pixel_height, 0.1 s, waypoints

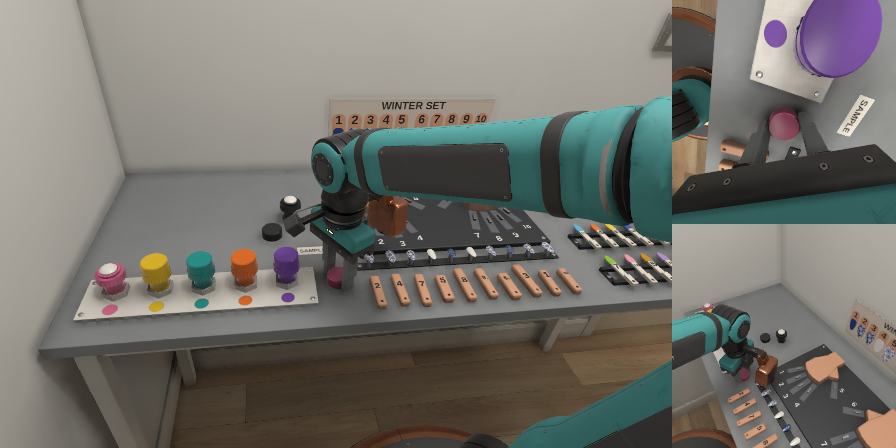R 31 511 553, 0 100 0, -64 0 76, 40. Camera 527, 3 59 81, 100 -5 0

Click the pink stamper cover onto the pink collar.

R338268030500500500490
